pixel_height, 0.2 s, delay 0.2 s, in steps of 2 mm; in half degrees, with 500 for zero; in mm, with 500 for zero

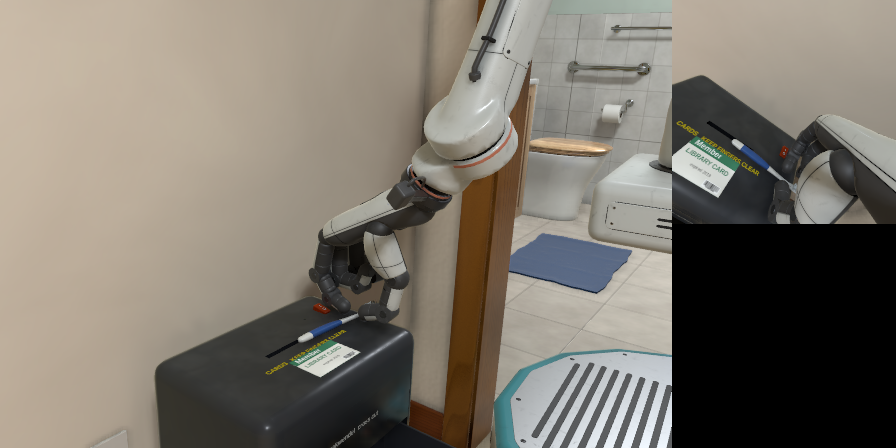R 34 340 715, 0 100 -1, -77 0 64, 4, tips 25 48 155, 26 86 157, 9 62 105, -14 57 93, -30 55 84. Camera 825, 1 28 96, 100 -2 0

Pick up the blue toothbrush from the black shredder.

R335322244500508500506t499495500i498505500m500499501r500500500l500501501
